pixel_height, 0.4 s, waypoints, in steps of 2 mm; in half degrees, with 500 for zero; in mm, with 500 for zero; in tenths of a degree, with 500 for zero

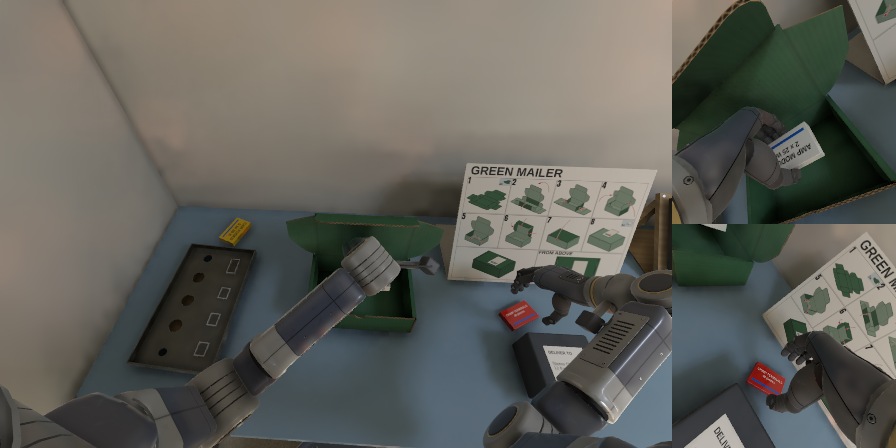R 428 621 307, 0 100 0, -42 0 91, 66, tips 15 6 124, 21 87 126, 4 87 125, -13 88 122, -27 88 109. L 69 593 365, 0 100 0, -3 0 -100, 52, tips 15 -9 124, 21 -75 126, 4 -76 126, -13 -77 121, -27 -71 109. Base. Camera 1503, 0 76 65, 100 0 0

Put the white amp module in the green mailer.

R531303441500500500501t500500500i500500500m500500500r500500500l500502500 L378289420500500499485t499486499i500507499m500504499r500501500l500500500 B500500500
